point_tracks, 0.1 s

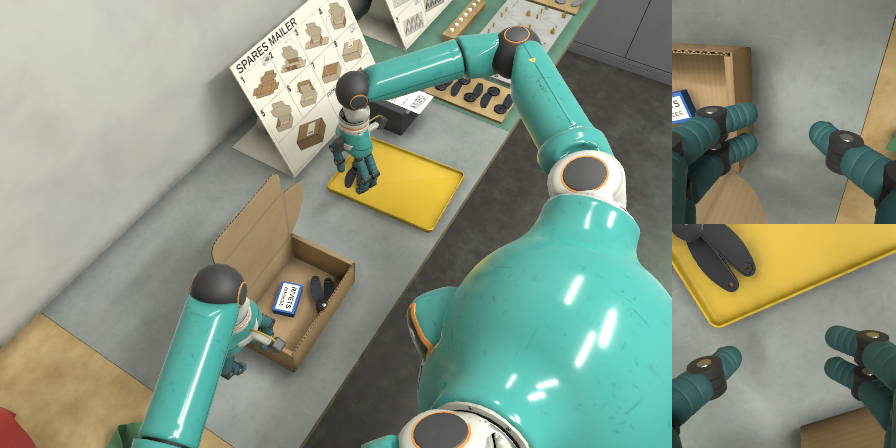R 36 -103 1311, 0 62 79, 64 60 -47, 55, tips 0 -37 145, 12 35 146, -12 35 146. L -144 214 1005, 5 54 84, -50 74 -44, 34, tips 0 26 145, 12 -25 146, -12 -25 147. Base. Camera 1881, -1 -61 -79
0: (352.5, 134.6, 1.216)
1: (340.2, 165.6, 1.328)
2: (363.0, 185.1, 1.293)
3: (0.000, -0.037, 0.145)
4: (0.012, 0.035, 0.146)
5: (-0.012, 0.035, 0.146)
10: (234.2, 323.4, 0.904)
11: (239.0, 366.0, 0.993)
12: (257.4, 338.9, 1.017)
13: (0.000, 0.026, 0.145)
14: (0.012, -0.025, 0.146)
15: (-0.012, -0.025, 0.147)
base: (0.000, 0.000, 0.000)

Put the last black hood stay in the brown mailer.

0: (359.5, 118.5, 1.265)
1: (345.9, 151.7, 1.373)
2: (370.4, 165.4, 1.347)
3: (0.000, -0.035, 0.145)
4: (0.012, 0.033, 0.146)
5: (-0.012, 0.033, 0.146)
10: (234.4, 323.7, 0.905)
11: (239.2, 366.4, 0.994)
12: (257.6, 339.3, 1.017)
